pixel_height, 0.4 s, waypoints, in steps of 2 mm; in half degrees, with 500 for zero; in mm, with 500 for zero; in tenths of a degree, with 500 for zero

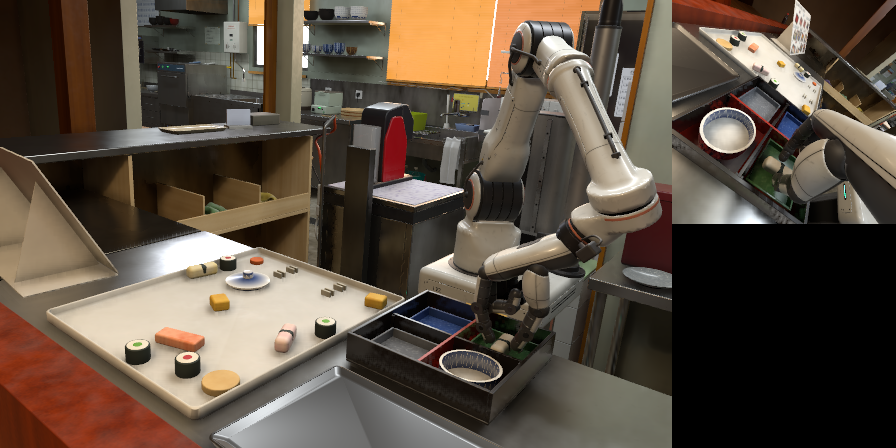R 303 432 849, 0 100 0, -81 0 58, 10, tips 19 45 177, 23 91 178, 9 62 94, -14 59 84, -31 58 76. Base. Camera 1407, 1 28 96, 100 -5 0

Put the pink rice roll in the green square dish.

R503336488500500500508t502493500i499504500m500497508r500501506l501499504 B500500500
